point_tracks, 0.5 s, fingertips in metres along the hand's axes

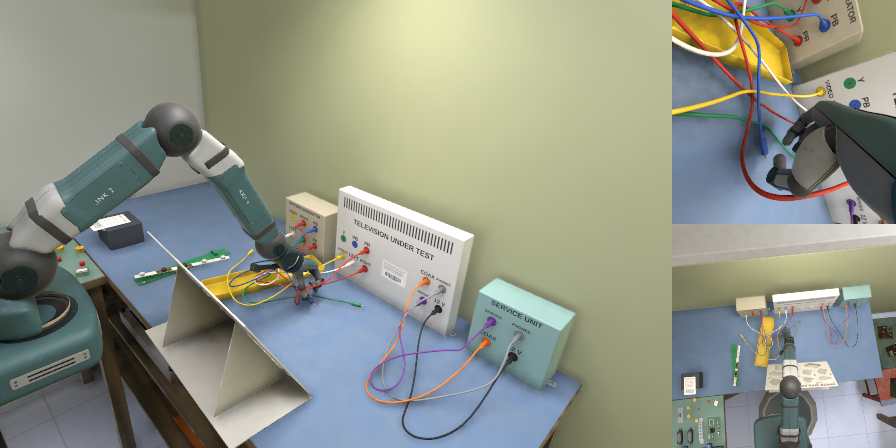R -59 198 1181, 29 92 26, 43 -37 82, 8, tips 18 30 106, 18 63 108, 7 43 75. Base. Camera 720, 5 -90 -43
0: (300.0, 255.5, 1.150)
1: (311.2, 297.4, 1.170)
2: (316.0, 292.3, 1.193)
3 thumb: (0.018, 0.030, 0.106)
4 index: (0.018, 0.063, 0.108)
5 middle: (0.007, 0.043, 0.075)
base: (0.000, 0.000, 0.000)

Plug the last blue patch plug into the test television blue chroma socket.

0: (296.6, 260.9, 1.165)
1: (308.5, 302.0, 1.184)
2: (313.0, 296.7, 1.208)
3 thumb: (0.017, 0.030, 0.107)
5 middle: (0.007, 0.043, 0.074)
